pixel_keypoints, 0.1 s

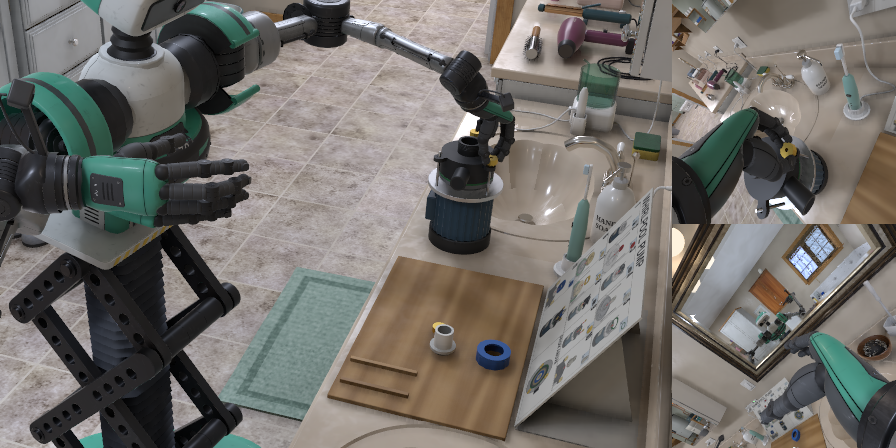R -145 -76 1077, 74 -29 61, 67 34 -65, 96, tips 15 -12 123, 21 106 124, 4 106 125, -13 107 122, -28 104 102. L 308 -134 1902, -4 86 52, -77 30 -56, 17, tips 16 -31 124, 23 -63 125, 6 -63 125, -10 -40 63, -21 -40 57. Base. Camera 1077, 4 -86 -51

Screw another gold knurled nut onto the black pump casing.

R277440500 L662314500647398505658397496t501482495i498510497m500508497r500500498l501500499 B500500500
